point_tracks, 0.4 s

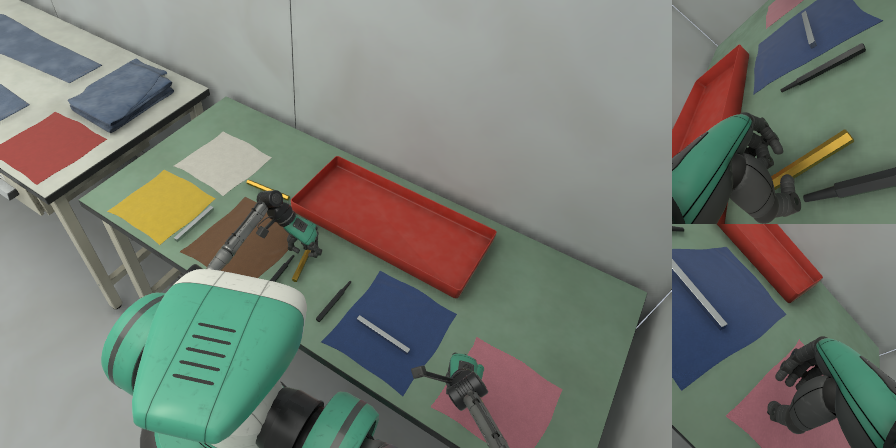R 281 384 1236, -2 65 76, 34 -71 62, 27, tips 15 26 125, 21 67 126, 4 68 125, -13 68 121, -28 70 109. L -97 94 1563, -1 66 75, -95 -25 20, 16, tips 16 -25 107, 17 -68 108, 6 -44 74, -10 -40 66, -21 -39 60. Base. Camera 1274, 3 -65 -76
0: (460.7, 358.9, 1.145)
1: (448.6, 389.9, 1.221)
2: (452.4, 372.7, 1.250)
3: (0.015, 0.026, 0.125)
4: (0.021, 0.067, 0.126)
5: (0.004, 0.068, 0.125)
6: (-0.013, 0.068, 0.121)
7: (-0.028, 0.070, 0.109)
10: (302.1, 228.3, 1.473)
11: (298.0, 252.1, 1.567)
12: (308.9, 255.1, 1.560)
13: (0.016, -0.025, 0.107)
14: (0.017, -0.068, 0.108)
15: (0.006, -0.044, 0.074)
16: (-0.010, -0.040, 0.066)
17: (-0.021, -0.039, 0.060)
base: (0.000, 0.000, 0.000)

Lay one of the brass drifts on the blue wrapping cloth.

0: (460.7, 358.9, 1.145)
1: (448.6, 389.8, 1.221)
2: (452.3, 372.7, 1.250)
3: (0.015, 0.026, 0.124)
6: (-0.013, 0.067, 0.121)
10: (302.3, 230.9, 1.482)
11: (298.2, 254.5, 1.576)
12: (309.0, 257.5, 1.569)
13: (0.016, -0.024, 0.106)
14: (0.017, -0.069, 0.108)
17: (-0.021, -0.039, 0.059)
